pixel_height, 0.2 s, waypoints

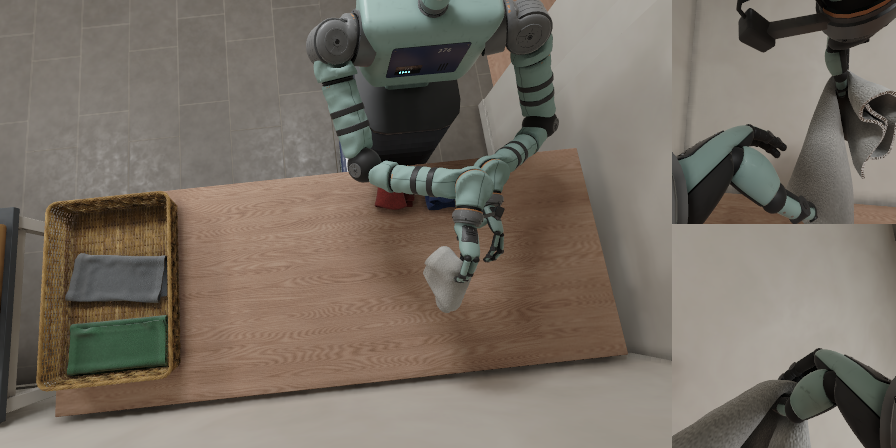R 267 825 47, -14 67 -73, -13 -74 -66, 5, tips 12 32 103, 18 49 105, 4 49 105. L 349 943 124, -49 49 -72, -53 49 69, 69, tips 13 2 104, 18 -80 105, 3 -80 105. Base. Camera 1186, -1 98 20, 100 1 0

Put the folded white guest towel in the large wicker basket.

R459274361500500500495t502512496i499491497m499497499 L475248251501497512503t500501500i500498500m500499500
